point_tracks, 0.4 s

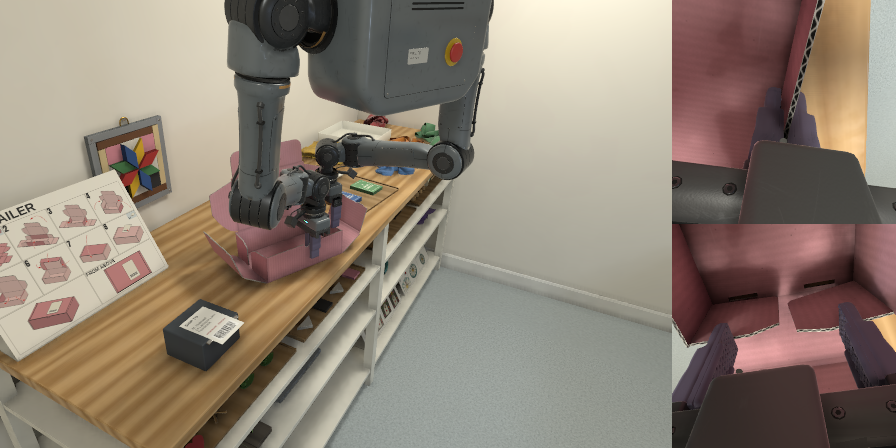R -34 -21 1424, -5 87 49, -64 -40 65, 85. L -67 80 1329, -4 88 47, 63 39 -67, 7. Base. Camera 1586, 3 -88 -47
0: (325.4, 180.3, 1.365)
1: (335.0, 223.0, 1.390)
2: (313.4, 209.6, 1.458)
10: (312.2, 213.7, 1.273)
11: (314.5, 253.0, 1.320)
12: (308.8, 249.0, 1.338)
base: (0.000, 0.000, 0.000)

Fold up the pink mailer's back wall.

0: (325.6, 182.0, 1.369)
1: (335.6, 224.7, 1.391)
2: (314.0, 211.7, 1.461)
10: (312.0, 212.8, 1.271)
11: (316.8, 253.9, 1.311)
12: (306.1, 246.6, 1.344)
